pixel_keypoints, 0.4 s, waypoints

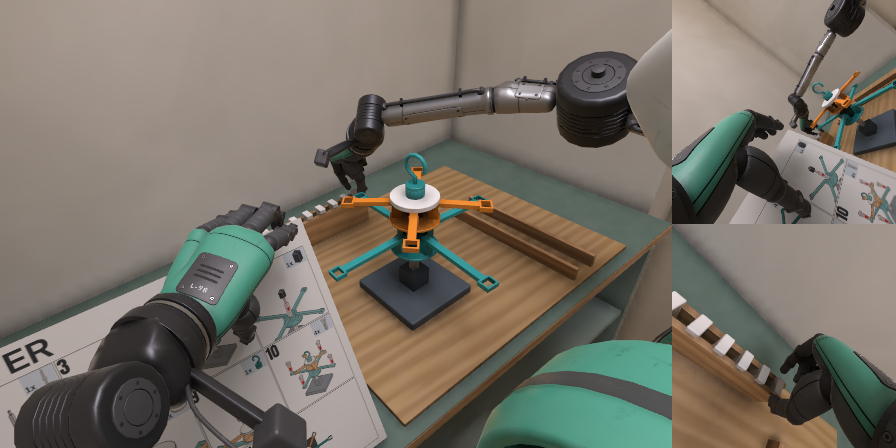R 39 -76 932, 27 71 65, -57 -43 70, 20, tips 15 23 124, 15 71 125, 6 43 74, -10 40 66, -22 39 60. L -72 58 450, 8 22 97, -32 93 -18, 96, tips 15 12 123, 21 -106 124, 4 -106 125, -13 -107 122, -28 -104 102. Base. Camera 565, -9 -81 -57

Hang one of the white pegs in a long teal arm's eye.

R503377501522450503513442498t500504500i500496500m499500500r501500500l501500501 L393559498410662499449503498 B500500500
